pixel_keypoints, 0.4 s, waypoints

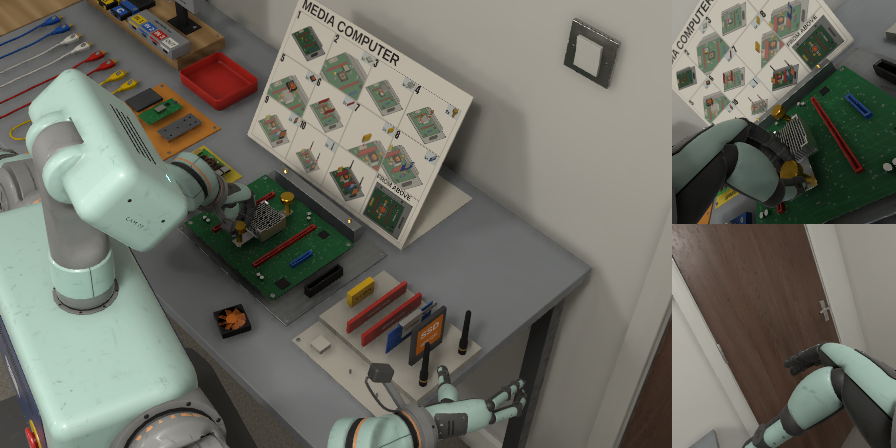R 183 198 1270, 34 -39 86, 94 16 -30, 81, tips 13 -10 103, 18 89 104, 3 90 105. L -166 4 1719, -2 69 72, -55 60 -58, 16, tips 15 -24 104, 18 -54 104, 3 -53 105. Base. Camera 1306, 1 -69 -72

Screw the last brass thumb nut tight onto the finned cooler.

R620810500604718500682743500 L398427500396504505408502494t498490498i500505498m500504499 B500500500
